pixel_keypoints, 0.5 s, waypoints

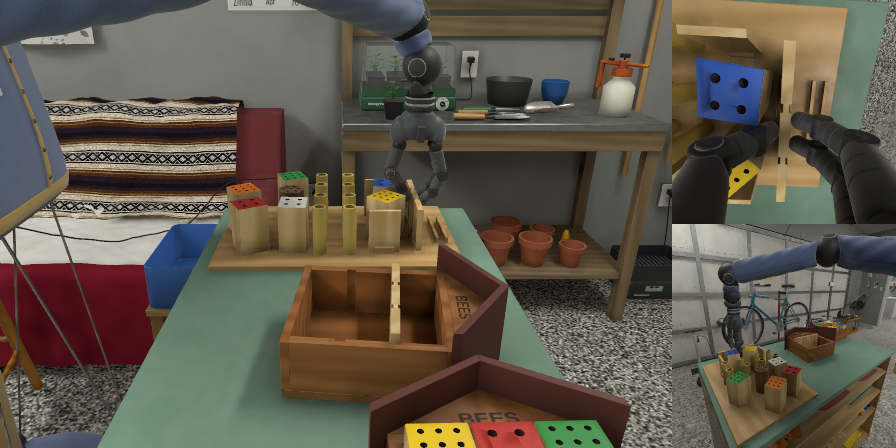R 168 -67 1168, 0 92 39, 100 0 -1, 12, tips 0 -17 177, 15 17 178, -15 17 178. Base. Camera 1319, 0 -92 -38

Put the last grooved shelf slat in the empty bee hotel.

R581368500572451499582451499t500527486i500480491m500480491 B500500500
